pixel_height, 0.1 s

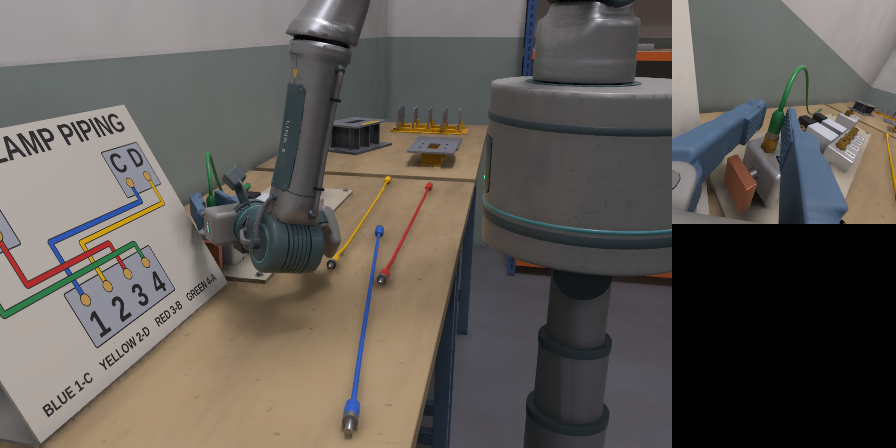R -188 267 1031, -50 0 86, 86 -1 50, 23. Base. Camera 374, 0 28 96, 100 0 0

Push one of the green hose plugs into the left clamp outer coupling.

R217201107 B500500500
